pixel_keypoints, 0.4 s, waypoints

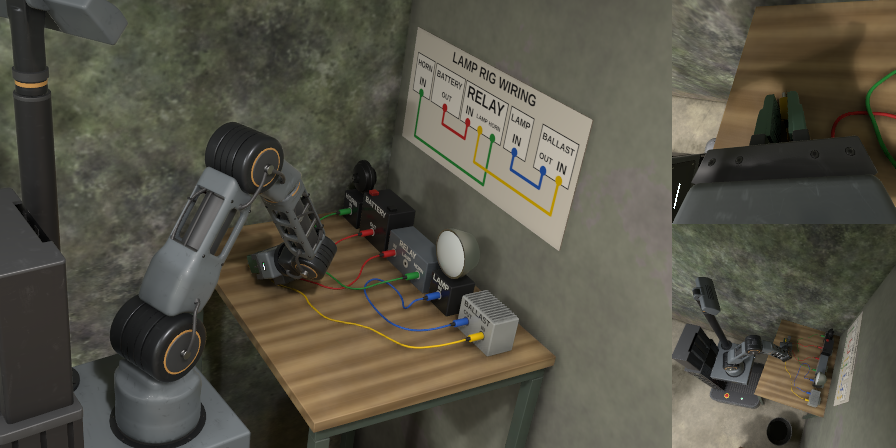R -162 79 1786, -64 9 76, 72 -26 64, 13. Base. Camera 951, 10 -88 -47

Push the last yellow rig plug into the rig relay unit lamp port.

R455536492419544496427541492
